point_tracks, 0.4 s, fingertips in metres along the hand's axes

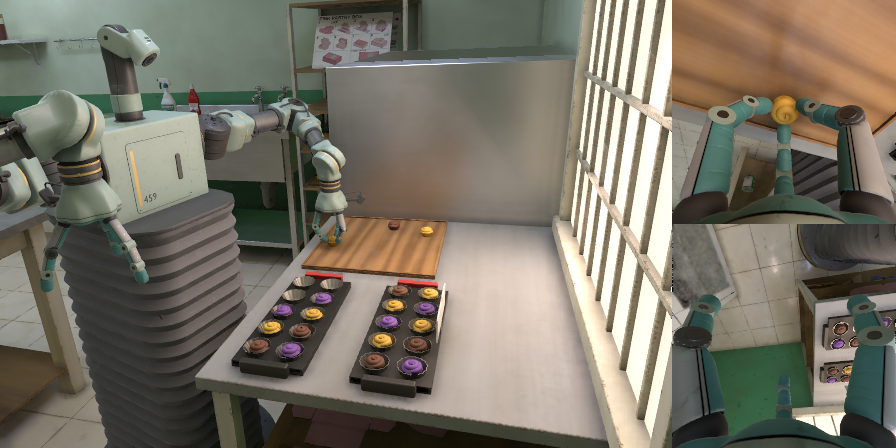R -380 72 837, 5 93 35, 81 -24 53, 142, tips 0 -82 147, 71 41 147, -71 41 147. L -8 40 1555, 5 93 36, 57 26 -78, 32, tips 0 24 146, 20 -12 146, -21 -12 146. Base. Camera 623, -5 -93 -35
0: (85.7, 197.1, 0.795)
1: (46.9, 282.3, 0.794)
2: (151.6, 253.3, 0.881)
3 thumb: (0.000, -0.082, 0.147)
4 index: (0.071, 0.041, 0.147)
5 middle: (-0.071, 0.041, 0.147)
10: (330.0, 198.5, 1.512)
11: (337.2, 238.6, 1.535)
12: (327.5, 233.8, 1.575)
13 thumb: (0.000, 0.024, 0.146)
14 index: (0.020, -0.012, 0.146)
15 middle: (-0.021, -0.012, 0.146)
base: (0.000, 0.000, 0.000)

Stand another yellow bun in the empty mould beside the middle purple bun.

0: (85.8, 197.2, 0.795)
1: (46.9, 282.4, 0.794)
2: (151.7, 253.4, 0.881)
10: (328.7, 186.9, 1.490)
11: (334.5, 227.0, 1.518)
12: (327.5, 223.8, 1.547)
13 thumb: (0.000, 0.021, 0.145)
14 index: (0.016, -0.009, 0.144)
15 middle: (-0.016, -0.010, 0.144)
